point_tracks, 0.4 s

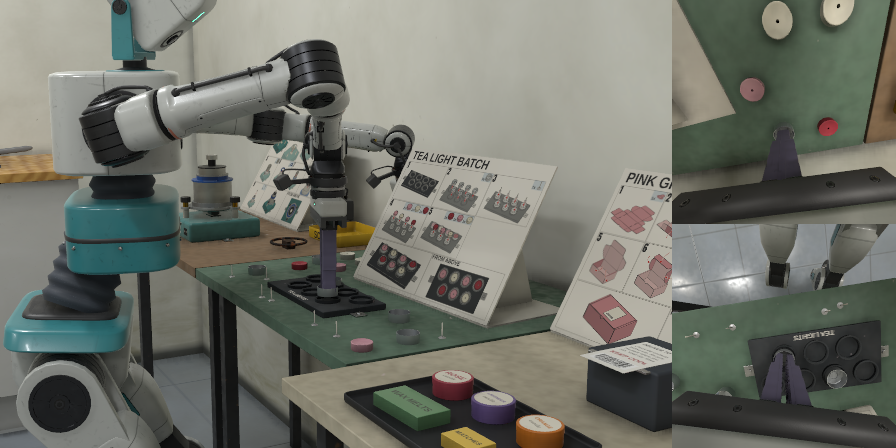R -14 113 1652, 0 98 18, -17 -17 97, 7. L 214 53 2054, 29 91 29, -42 -16 90, 0. Base. Camera 1242, -1 -98 -18
0: (326.9, 219.9, 1.631)
1: (328.4, 286.2, 1.639)
2: (326.1, 282.7, 1.665)
10: (415.1, 197.9, 2.019)
11: (426.5, 245.6, 2.063)
12: (431.0, 247.2, 2.045)
base: (0.000, 0.000, 0.000)

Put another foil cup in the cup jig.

0: (327.1, 226.0, 1.633)
1: (328.8, 292.3, 1.640)
2: (326.2, 288.3, 1.669)
10: (415.0, 201.8, 2.020)
11: (426.3, 249.4, 2.065)
12: (431.1, 251.1, 2.046)
